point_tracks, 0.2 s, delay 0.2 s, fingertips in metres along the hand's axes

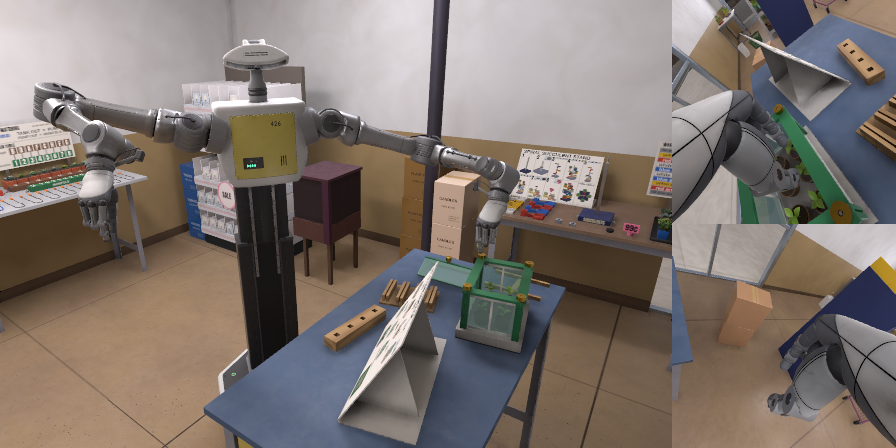R -549 19 1094, 2 93 37, 10 36 -93, 21, tips 14 24 134, 17 77 136, 7 47 80, -11 43 71. L 470 70 1441, 3 93 37, 54 -33 77, 19, tips 15 -26 134, 16 -75 135, 7 -47 80, -11 -44 71. Base. Camera 851, -2 -93 -37
0: (98.2, 183.1, 1.050)
1: (111.7, 227.5, 1.113)
2: (105.5, 234.0, 1.075)
3 thumb: (0.014, 0.024, 0.134)
4 index: (0.017, 0.077, 0.136)
5 middle: (0.007, 0.047, 0.080)
6 ring: (-0.011, 0.043, 0.071)
10: (485.6, 209.8, 1.397)
11: (483.6, 242.8, 1.457)
12: (480.1, 247.3, 1.426)
13 thumb: (0.015, -0.026, 0.134)
14 index: (0.016, -0.075, 0.135)
15 middle: (0.007, -0.047, 0.080)
16 ring: (-0.011, -0.044, 0.071)
base: (0.000, 0.000, 0.000)

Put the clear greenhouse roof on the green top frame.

0: (97.9, 182.9, 1.051)
1: (111.4, 227.3, 1.114)
2: (105.2, 233.7, 1.076)
4 index: (0.016, 0.077, 0.135)
10: (479.2, 203.5, 1.439)
11: (475.0, 235.5, 1.501)
12: (476.5, 240.3, 1.466)
15 middle: (0.007, -0.047, 0.081)
16 ring: (-0.010, -0.044, 0.071)
